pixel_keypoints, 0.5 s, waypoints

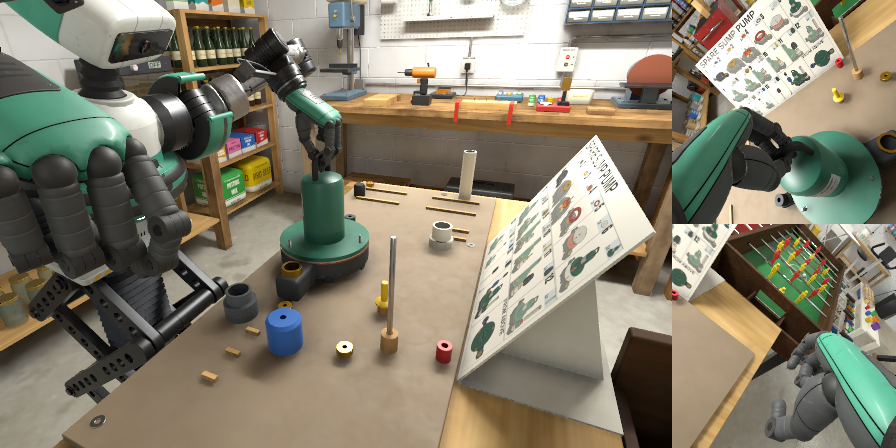R -140 31 240, 2 90 43, 94 13 -32, 25, tips 16 19 106, 16 74 108, 6 43 74, -10 40 66, -21 39 60. L -32 -115 725, 2 90 44, -92 -16 36, 0, tips 16 -50 119, 24 -55 124, 5 -43 117, -10 -43 56, -22 -41 51. Base. Camera 1254, -3 -90 -43

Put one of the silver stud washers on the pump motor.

R209267501254565498301581504t500501500i500500500m500500500r500500499l500500500 L480308496471404504494408489t500526504i500486501m501472508r500502507l500502507 B500500500
